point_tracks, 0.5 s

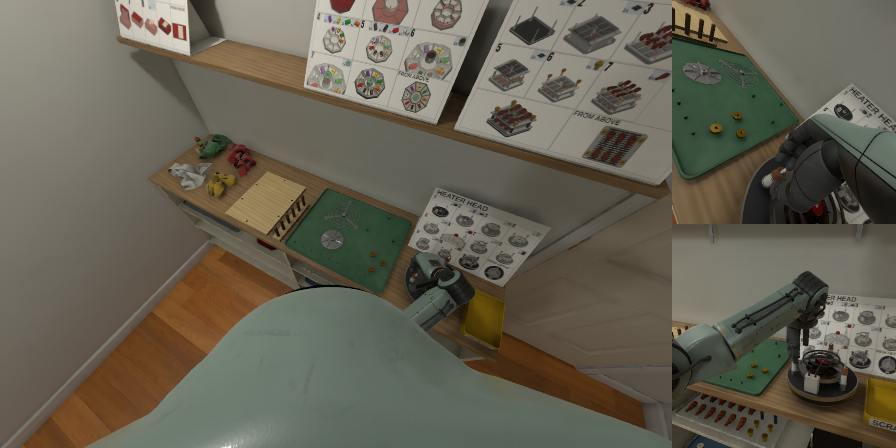R 309 194 857, 0 56 83, 7 -83 56, 26, tips 19 33 148, 31 78 150, 8 79 150, -13 49 80. Base. Camera 1807, 0 -56 -83
0: (426.3, 260.6, 0.757)
1: (416.5, 279.6, 0.844)
2: (414.9, 268.1, 0.869)
3: (0.019, 0.033, 0.148)
4: (0.031, 0.078, 0.150)
5: (0.008, 0.079, 0.150)
6: (-0.013, 0.049, 0.080)
base: (0.000, 0.000, 0.000)

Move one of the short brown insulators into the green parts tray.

0: (426.1, 260.6, 0.757)
1: (416.2, 278.5, 0.847)
2: (414.9, 269.2, 0.867)
3: (0.020, 0.037, 0.148)
4: (0.031, 0.073, 0.150)
5: (0.008, 0.074, 0.150)
6: (-0.013, 0.049, 0.079)
